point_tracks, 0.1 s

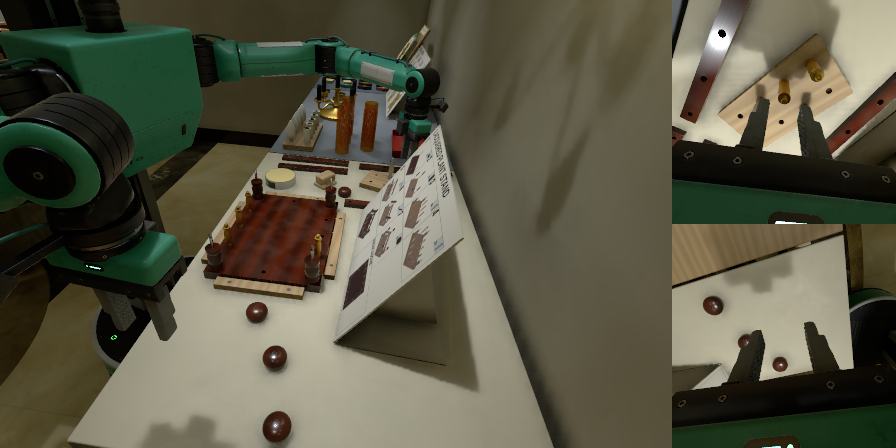R -216 111 384, -5 81 58, -98 -17 14, 43. L 212 -198 1004, -6 81 58, 27 57 -77, 31. Base. Camera 514, 5 -81 -58
0: (108.1, 238.0, 0.314)
1: (169.2, 327.0, 0.379)
2: (119.5, 315.4, 0.388)
10: (414.4, 116.0, 0.935)
11: (410.3, 160.0, 0.984)
12: (402.8, 152.8, 1.024)
base: (0.000, 0.000, 0.000)

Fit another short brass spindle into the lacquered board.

0: (108.2, 237.9, 0.313)
1: (169.4, 326.8, 0.379)
2: (119.8, 315.3, 0.388)
10: (415.4, 116.8, 0.938)
11: (411.5, 160.6, 0.988)
12: (404.0, 153.4, 1.027)
